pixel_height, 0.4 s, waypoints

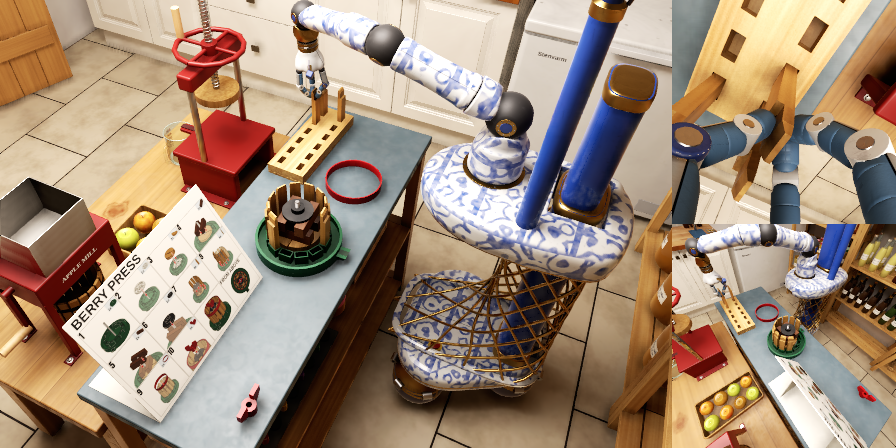R -56 1021 1478, 8 100 -3, -88 9 46, 5, tips 0 -15 147, 7 6 146, -7 5 147. Base. Camera 1164, 1 74 67, 100 -1 0

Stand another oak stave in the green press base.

R314077218500507500495t500510496i492493495m508492493 B500500500
